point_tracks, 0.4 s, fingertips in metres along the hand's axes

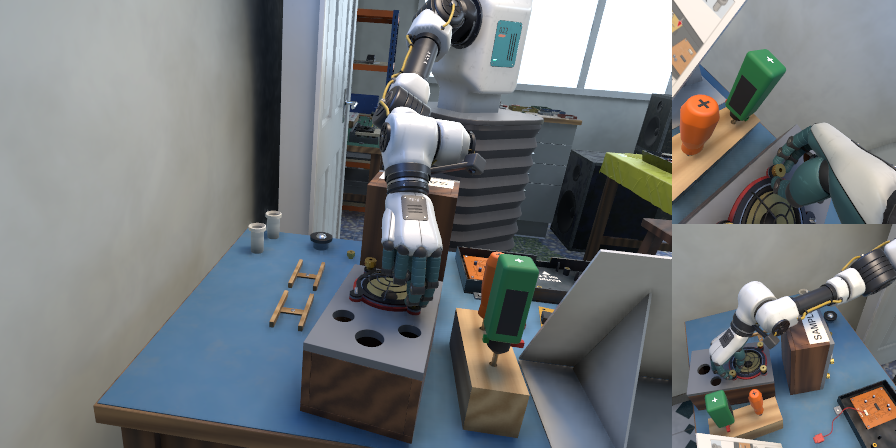R 111 96 645, -7 93 36, 5 37 -93, 12, tips 15 33 124, 25 61 126, 6 60 126, -10 40 66, -22 39 60. Base. Camera 456, 7 -93 -36
0: (425.4, 211.4, 0.602)
1: (411.3, 285.7, 0.660)
2: (416.0, 297.0, 0.630)
3 thumb: (0.015, 0.033, 0.124)
4 index: (0.025, 0.061, 0.126)
5 middle: (0.006, 0.060, 0.126)
6 ring: (-0.010, 0.040, 0.066)
7 little: (-0.022, 0.039, 0.060)
base: (0.000, 0.000, 0.000)

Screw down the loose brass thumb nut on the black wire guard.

0: (424.3, 216.9, 0.605)
1: (411.5, 292.4, 0.658)
2: (413.9, 299.6, 0.639)
3 thumb: (0.016, 0.043, 0.122)
4 index: (0.023, 0.053, 0.125)
5 middle: (0.006, 0.053, 0.124)
6 ring: (-0.010, 0.040, 0.065)
7 little: (-0.021, 0.039, 0.059)
base: (0.000, 0.000, 0.001)
